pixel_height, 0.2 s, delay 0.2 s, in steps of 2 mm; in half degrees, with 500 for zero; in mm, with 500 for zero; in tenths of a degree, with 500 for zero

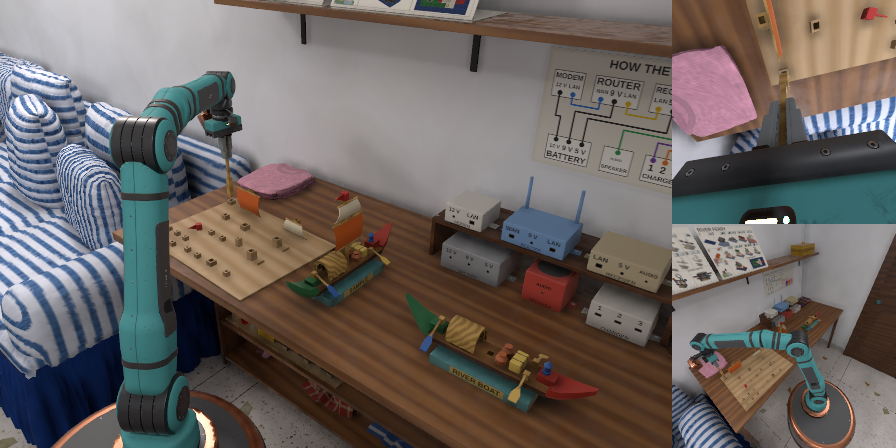R -359 642 1643, 0 100 0, -69 0 -73, 7. Base. Camera 1609, 0 48 88, 100 1 0

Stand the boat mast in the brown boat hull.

R228126534500500500493 B500500500
